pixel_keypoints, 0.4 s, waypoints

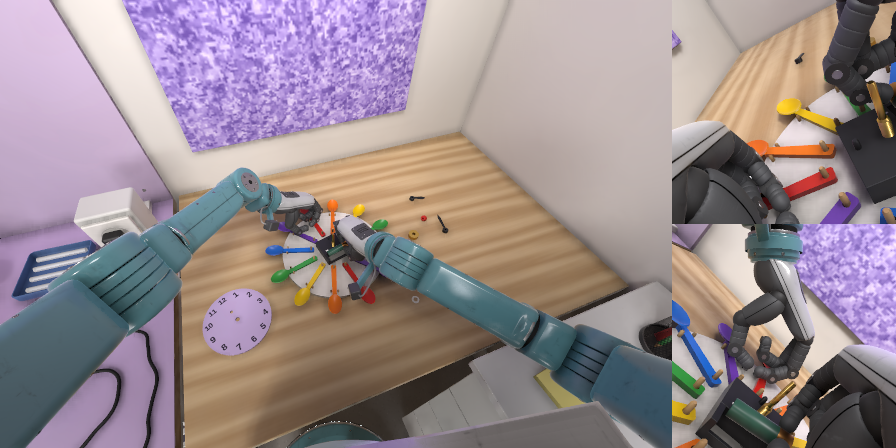R 19 49 667, -17 36 92, -46 -85 25, 2, tips 18 35 106, 18 59 107, 6 44 63. L -67 12 732, 20 69 70, -70 59 -39, 0, tips 17 -37 106, 19 -56 107, 6 -44 74. Base. Head -9 51. Camera 580, 0 -63 -77

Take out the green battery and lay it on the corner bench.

R519500498508532499506524497t501511494i502491495m500500500 L460463519469521512476512517t500501500i496485509m500500500 B500500500
